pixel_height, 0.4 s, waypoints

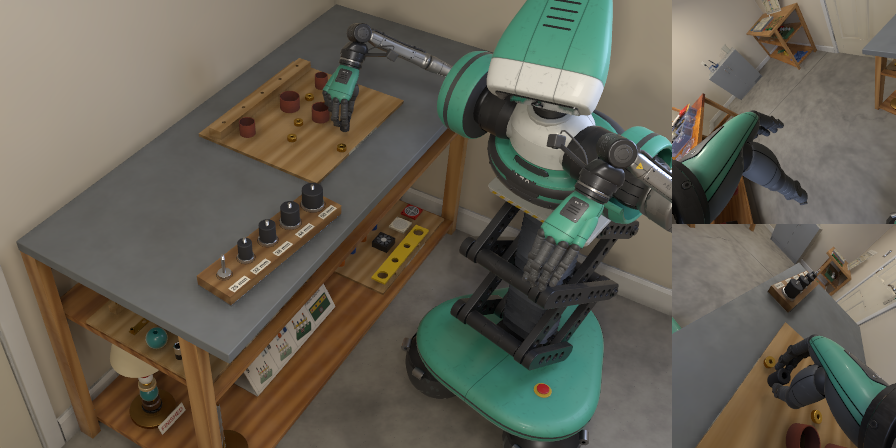R 33 1261 1807, 0 100 1, -45 1 -89, 18, tips 15 30 124, 24 62 125, 6 63 125, -10 40 58, -21 41 53. L 380 1029 1051, 0 100 0, 73 0 69, 96, tips 15 12 123, 21 -106 124, 4 -106 125, -13 -107 122, -28 -104 102. Base. Camera 1337, 0 67 74, 100 -1 0

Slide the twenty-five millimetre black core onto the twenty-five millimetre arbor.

R332130084500500500485t502515496i498491497m499494498r499501499l500501498 L549260308 B500500500
